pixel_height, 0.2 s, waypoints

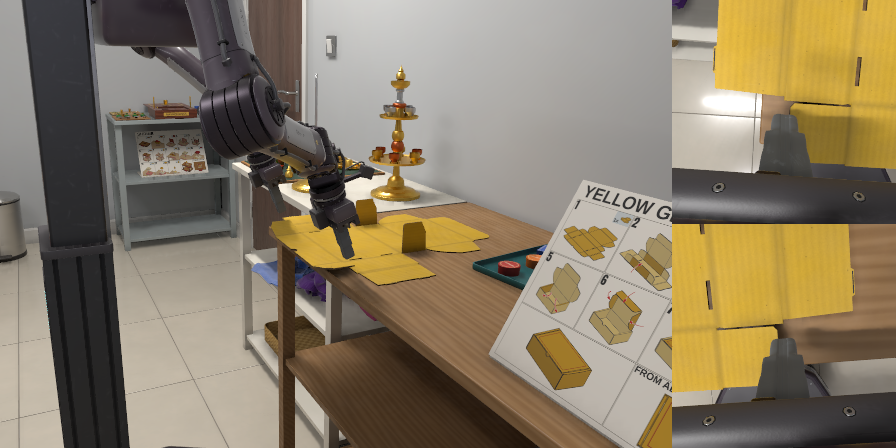R 31 402 1164, 30 94 17, 44 2 -90, 0. L -133 402 1501, 32 94 13, 43 -2 -90, 0. Base. Camera 456, 1 28 96, 100 -2 0

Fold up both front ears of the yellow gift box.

R349262033506497502500 L278213033495502497500 B500500500
